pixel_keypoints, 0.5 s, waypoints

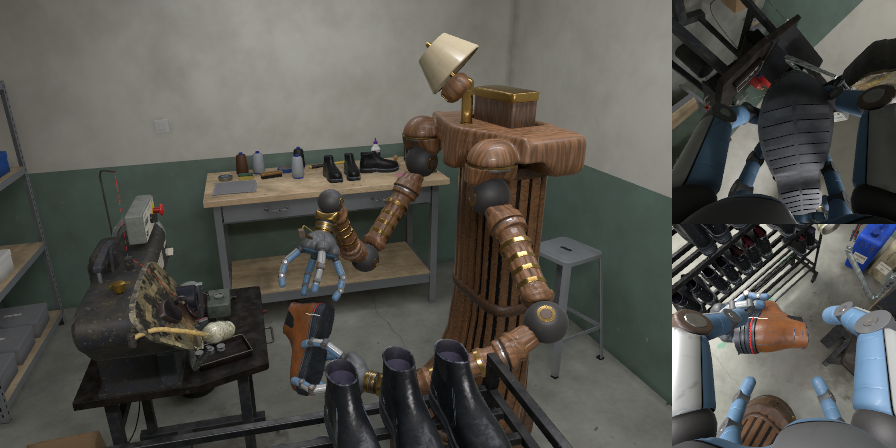R -80 196 1588, -22 94 -24, -24 18 95, 141, tips 0 -79 179, 82 0 179, 0 82 179, -83 0 179. L -72 410 1514, -87 -10 48, -48 32 -82, 96, tips 0 77 178, 39 -7 178, 2 -38 178, -75 11 178. Base. Camera 1823, -4 -93 -36

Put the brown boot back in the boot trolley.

R476582486471638488462641483t500502500i489500500m500490500r510500500 L511724500465724504483696496t502465495i461528476m479543472r539465491 B500500500
